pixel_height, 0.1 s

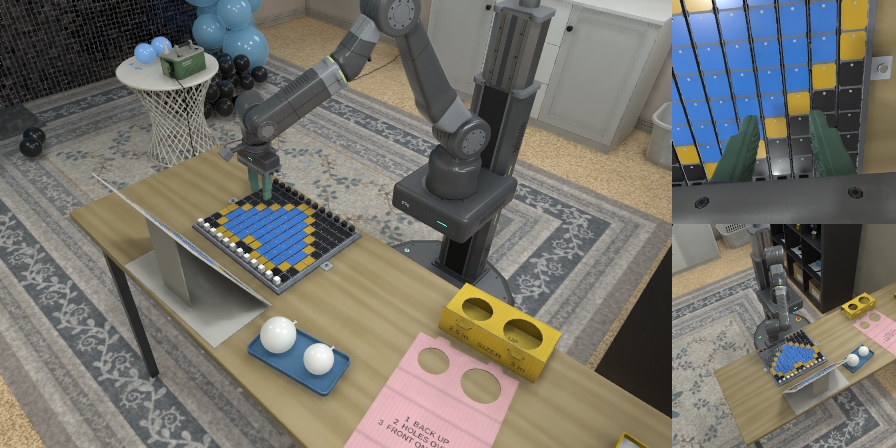R -175 759 1038, -1 100 0, -73 -1 69, 38. Base. Camera 841, 1 64 77, 100 -2 0

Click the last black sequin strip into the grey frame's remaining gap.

R274175123500500500540 B500500500
